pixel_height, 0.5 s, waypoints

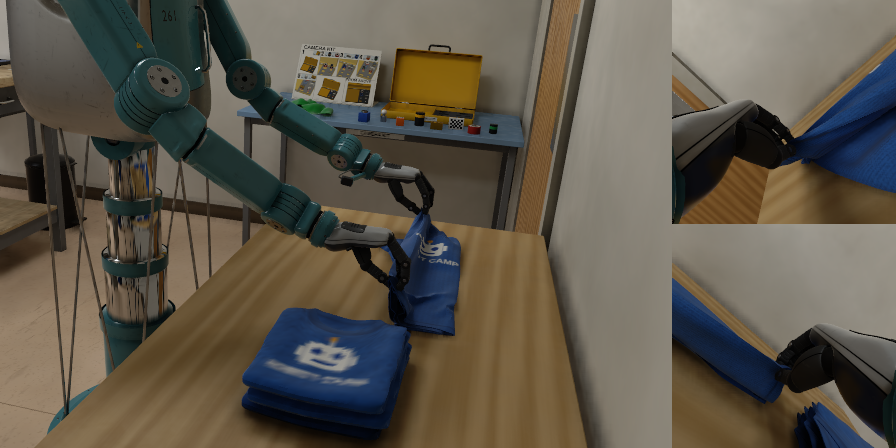R 128 463 1008, 51 85 -12, 83 -52 -20, 0, tips 13 45 122, 23 54 124, 5 58 125. L 227 465 1425, 51 85 -12, -83 52 20, 0, tips 17 -43 122, 23 -58 125, 4 -57 124. Base. Camera 535, 2 34 94, 100 -7 0

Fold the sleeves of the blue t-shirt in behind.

R386285065499499500500t507530482i497480490m500486493 L415211064499500500500t503469482i496523488m501512494
